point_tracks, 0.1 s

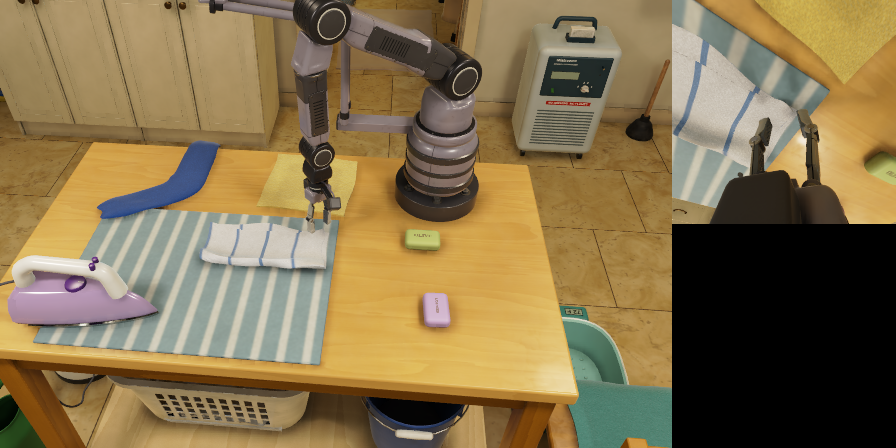R -38 -5 1388, 1 73 68, 76 -45 48, 34. Camera 985, 0 -74 -68
0: (316.7, 179.6, 1.307)
1: (308.8, 226.1, 1.375)
2: (327.2, 215.5, 1.401)

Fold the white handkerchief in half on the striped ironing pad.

0: (316.7, 182.1, 1.311)
1: (308.9, 228.4, 1.380)
2: (327.3, 217.8, 1.406)
